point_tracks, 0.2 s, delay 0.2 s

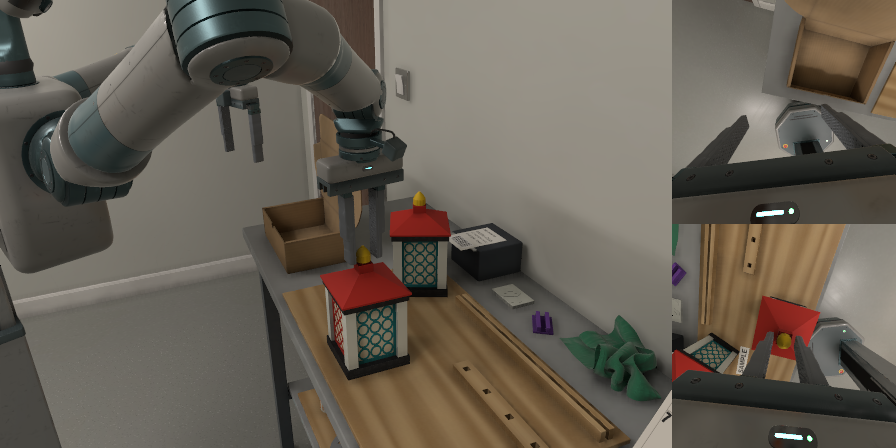R 45 46 933, 5 91 40, -90 22 -38, 37. L -233 -182 1423, 5 91 40, 64 28 -72, 128. Base. Camera 633, -5 -91 -40
0: (359.8, 182.5, 0.884)
1: (377.3, 247.2, 0.943)
2: (346.8, 255.4, 0.922)
10: (236.5, 102.9, 1.375)
11: (258.3, 156.4, 1.370)
12: (227.5, 145.2, 1.476)
base: (0.000, 0.000, 0.000)

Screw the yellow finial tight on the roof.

0: (359.4, 182.2, 0.884)
1: (374.7, 245.8, 0.948)
2: (348.2, 256.4, 0.917)
10: (236.5, 102.9, 1.375)
11: (258.3, 156.4, 1.370)
12: (227.5, 145.3, 1.476)
